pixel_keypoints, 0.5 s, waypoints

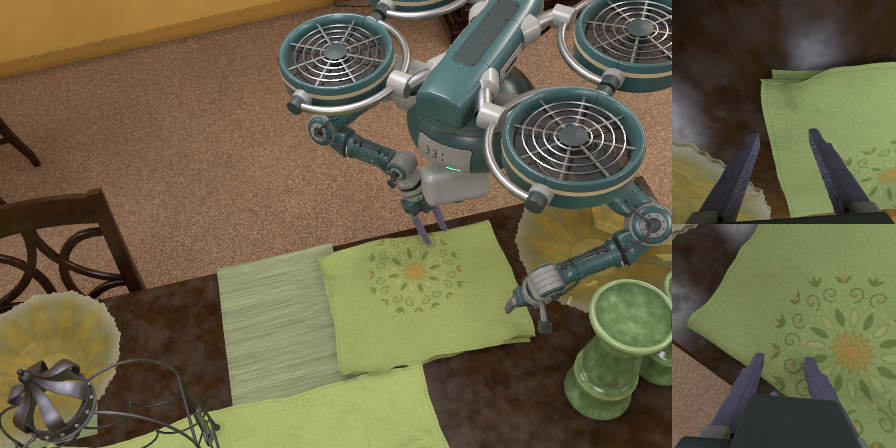R 255 24 1750, 42 72 56, -76 61 -21, 46. L 438 194 1595, 4 35 94, -99 17 -2, 56. Camera 1510, -12 -58 -80

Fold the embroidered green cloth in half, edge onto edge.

R652449495664502496640509501 L696603500668626500700617500
